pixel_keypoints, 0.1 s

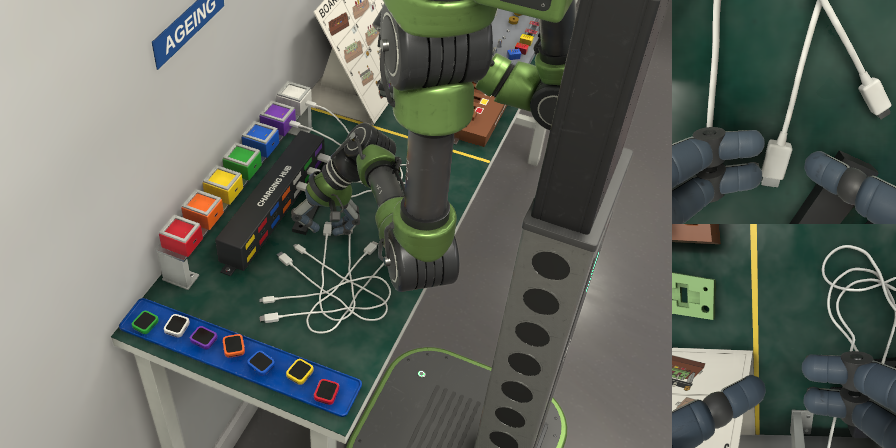R 123 -290 1851, -7 67 74, -30 69 -66, 22, tips 0 -20 130, 12 19 131, -12 19 130. L -21 14 1767, -7 70 71, -99 1 -10, 25, tips 0 22 130, 12 -21 131, -12 -21 131. Base. Camera 1292, 0 -69 -72

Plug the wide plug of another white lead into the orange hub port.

R563229500559290499553305501t500499499i500500501m500500500 L492450504476514503501514504t500500500i500500500m500500500 B500500500
